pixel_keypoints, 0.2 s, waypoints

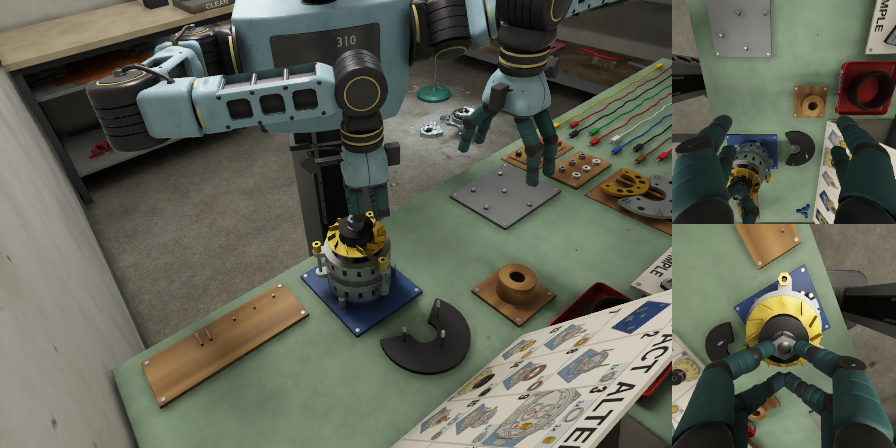R 49 -14 697, 9 75 65, -14 -64 76, 16, tips 19 -16 129, 19 17 130, -19 5 125, -19 -4 126. L 256 -105 659, 9 75 65, 58 49 -65, 109, tips 19 63 132, 19 -62 132, -19 -63 131, -19 62 131. Base. Camera 611, -9 -76 -65

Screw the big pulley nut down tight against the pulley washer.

R526391492529495499530481484t500535478i501450454m500465467r500537465 L681282501703421503635374499i500500500m500499500r500501500 B500500500
